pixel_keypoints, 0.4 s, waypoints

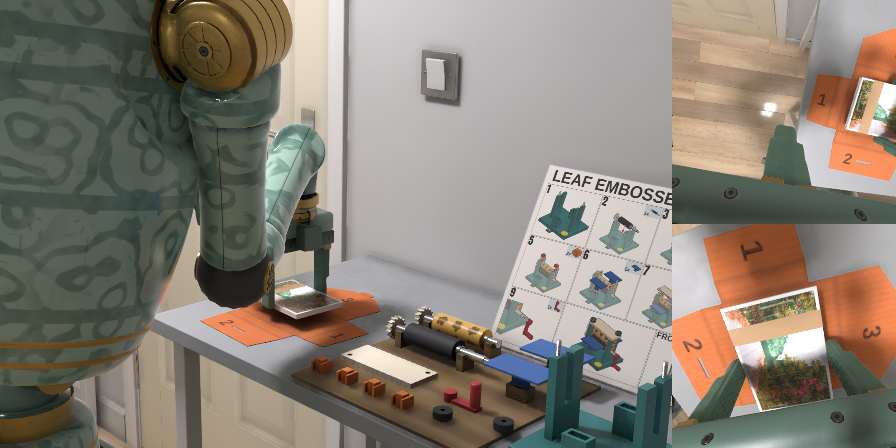R -61 102 1575, -1 96 27, 78 -16 60, 85. L -204 -10 1645, 13 90 41, 63 24 -74, 0. Camera 558, 1 -96 -27

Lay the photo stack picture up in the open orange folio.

R458490501430616502484596499 L354381500373492499364485501
